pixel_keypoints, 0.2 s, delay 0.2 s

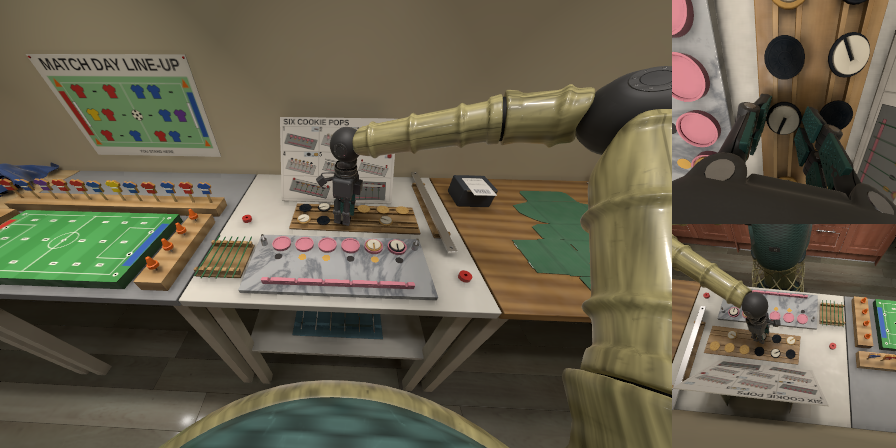R 28 -32 733, 0 75 66, 32 -62 71, 43. Camera 503, 0 -76 -66

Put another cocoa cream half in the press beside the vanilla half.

R510438441504495457515482438
